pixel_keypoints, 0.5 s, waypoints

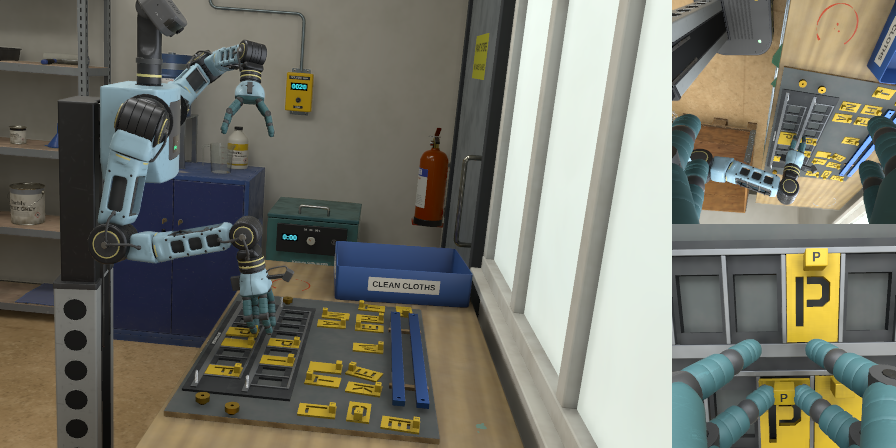R -168 233 1575, 14 97 21, -8 23 -97, 30, tips 19 -23 131, 19 23 131, -19 14 129, -19 -14 129. L -247 -265 1924, -4 99 -11, 99 5 12, 112, tips 19 66 131, 19 -66 131, -19 -66 131, -19 66 131. Base. Camera 652, 7 -97 -23

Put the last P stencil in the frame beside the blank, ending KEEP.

R417580501428648503423662499t500500501i500500500m500497499r500503499 L414296500435360500388355500 B500500500
